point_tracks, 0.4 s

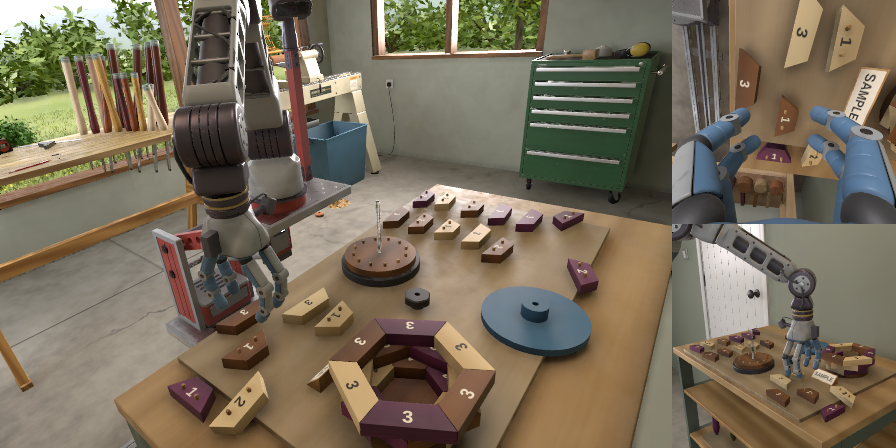R -132 114 634, 8 89 45, 87 15 -46, 67, tips 18 -45 147, 18 37 147, -18 37 147, -18 -37 147. Base. Camera 472, -8 -90 -43
0: (232.0, 227.9, 0.581)
1: (225.6, 291.9, 0.654)
2: (270.3, 305.3, 0.614)
3: (0.018, -0.045, 0.147)
4: (0.018, 0.037, 0.147)
5: (-0.018, 0.037, 0.147)
6: (-0.018, -0.037, 0.147)
base: (0.000, 0.000, 0.000)

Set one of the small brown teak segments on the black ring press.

0: (229.5, 265.2, 0.581)
1: (230.8, 323.4, 0.656)
2: (260.9, 342.5, 0.611)
3: (0.018, -0.036, 0.147)
4: (0.018, 0.034, 0.147)
5: (-0.018, 0.034, 0.147)
6: (-0.018, -0.034, 0.147)
